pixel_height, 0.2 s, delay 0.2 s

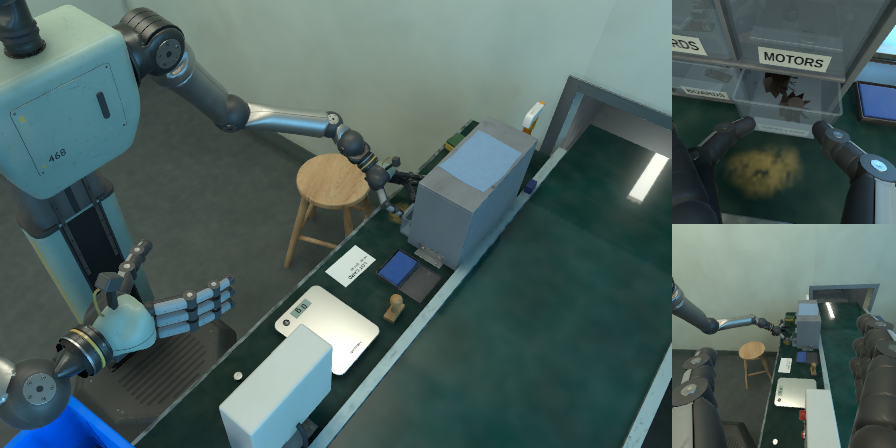R -197 641 464, 53 15 83, 85 -1 -53, 126, tips 0 -75 145, 23 74 147, 0 74 147, -23 74 147. L 230 1185 1108, 69 56 -46, -55 1 -83, 54, tips 0 36 145, 23 -102 129, 0 -35 146, -23 -103 129. Camera 1253, 2 76 65, 100 -3 0

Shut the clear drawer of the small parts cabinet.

R181271612500500500500 L414209068500500500501t500500500i500500500m500500500r500500500
